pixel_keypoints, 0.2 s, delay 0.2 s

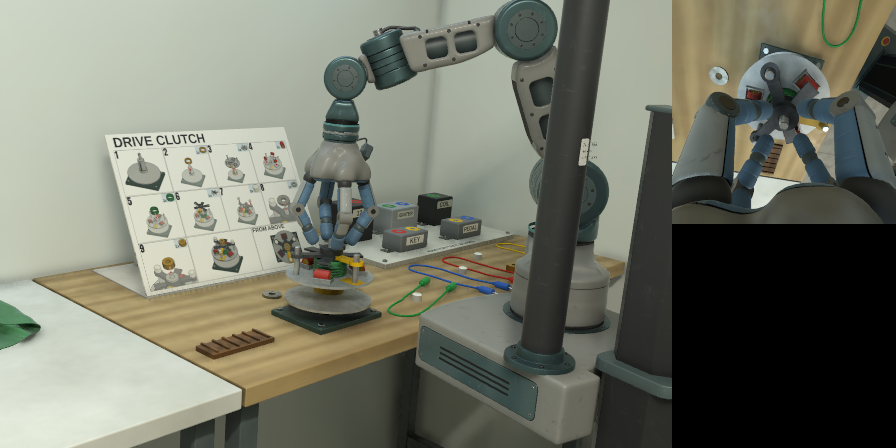R -7 19 1449, -8 98 20, 27 22 -94, 42, tips 0 -31 157, 34 0 157, 0 30 157, -32 0 157. Base. Camera 1315, 7 -97 -23

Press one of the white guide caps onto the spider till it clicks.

R528345493513442498513454505t500505500i490500499m500492499r506500498 B500500500
